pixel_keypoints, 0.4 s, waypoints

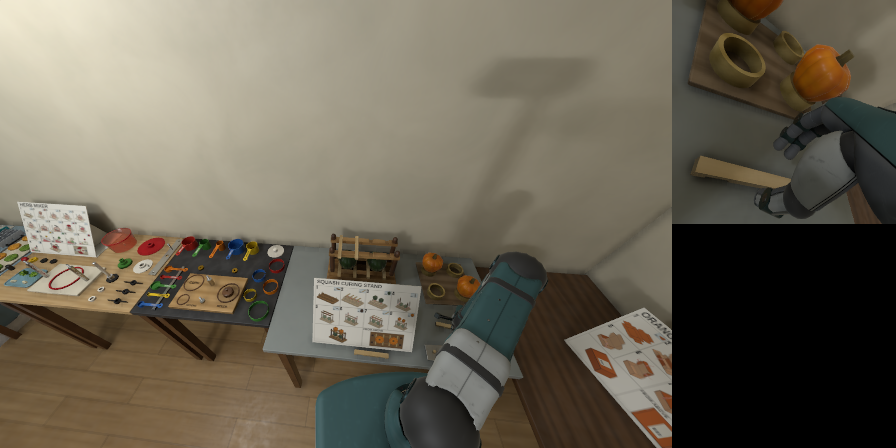R 518 428 974, 7 76 65, 63 -54 56, 45, tips 15 17 124, 24 77 126, 6 77 125. Base. Camera 1033, 0 -73 -68

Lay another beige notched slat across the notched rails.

R626626508615656505621636511t500500500i500500500m500500500 B500500500
